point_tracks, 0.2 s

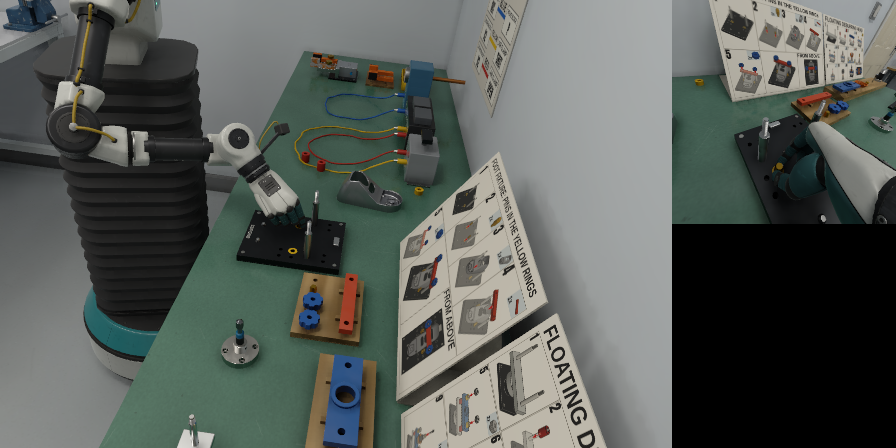R -85 -6 1112, 31 63 71, 54 50 -68, 2, tips 16 33 124, 16 57 125, 7 45 63, -10 43 56, -22 42 51. Base. Camera 1511, 10 -80 -59
0: (276.6, 183.9, 1.027)
1: (295.2, 218.0, 1.120)
2: (300.1, 222.9, 1.105)
3: (0.016, 0.033, 0.124)
4: (0.016, 0.057, 0.125)
5: (0.007, 0.045, 0.063)
6: (-0.010, 0.043, 0.056)
7: (-0.022, 0.042, 0.051)
base: (0.000, 0.000, 0.000)

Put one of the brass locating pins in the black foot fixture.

0: (276.6, 184.3, 1.028)
1: (295.3, 218.5, 1.120)
2: (299.9, 223.2, 1.105)
3: (0.015, 0.032, 0.124)
4: (0.016, 0.057, 0.126)
